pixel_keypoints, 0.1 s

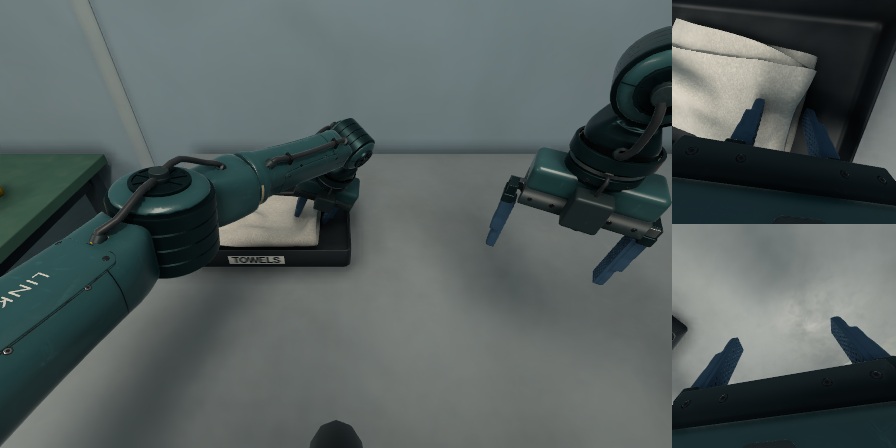R 254 35 401, 1 71 70, 87 35 -36, 110. L -49 -20 682, -34 50 80, 94 26 23, 48. Base. Head 0 40. Camera 1254, 0 -77 -64

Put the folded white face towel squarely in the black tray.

R761420501 L494433503 B500500500
